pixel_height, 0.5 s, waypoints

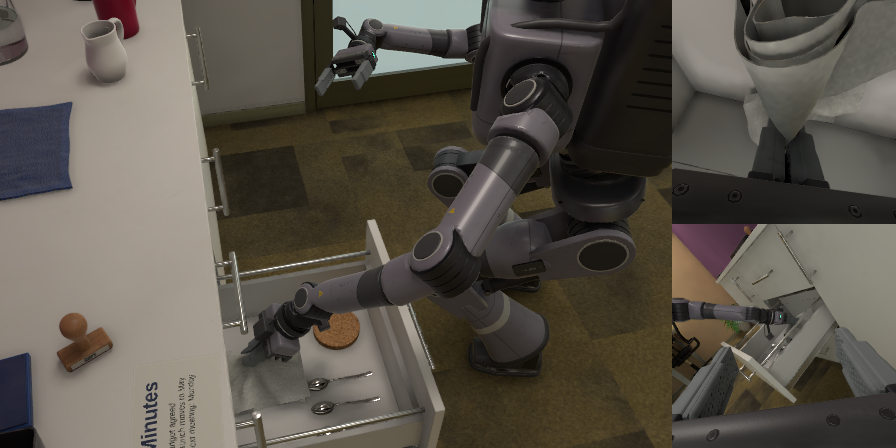R 5 869 1263, -40 8 -91, -81 44 39, 94. L -168 1106 691, -62 78 -7, 21 8 -97, 8. Camera 1181, 0 73 69, 100 0 0

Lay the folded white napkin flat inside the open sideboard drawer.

L246349038501501498501
